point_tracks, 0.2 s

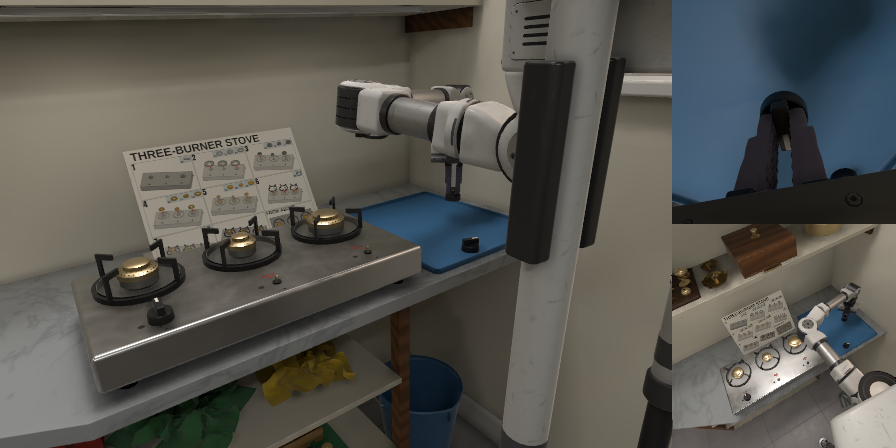R 300 -90 1185, 6 93 35, 95 6 -30, 11. Base. Camera 1269, -6 -94 -35
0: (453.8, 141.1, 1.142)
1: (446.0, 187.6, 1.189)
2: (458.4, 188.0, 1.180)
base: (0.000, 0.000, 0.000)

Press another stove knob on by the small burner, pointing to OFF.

0: (446.2, 142.5, 1.106)
1: (440.9, 190.5, 1.152)
2: (448.9, 191.2, 1.143)
